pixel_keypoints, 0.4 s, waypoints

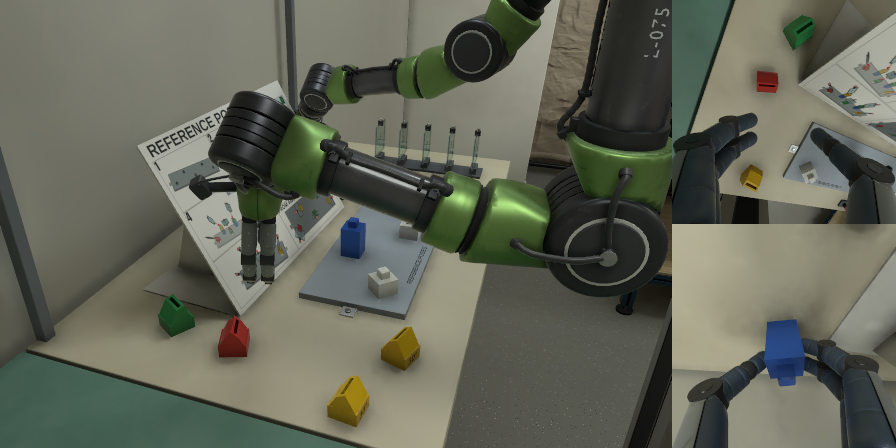R -114 -136 1331, -40 79 46, -8 47 -88, 30, tips 0 -23 144, 12 24 146, -12 24 146. L -101 42 774, -7 77 63, -2 -63 77, 58, tips 0 38 145, 12 -37 146, -12 -37 147. Base. Camera 550, 0 -88 -47

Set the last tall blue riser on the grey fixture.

R476329489457393485455402494t500518493i500484495m500485495 L424436500428514503422576498t500500500i500500500m500499499
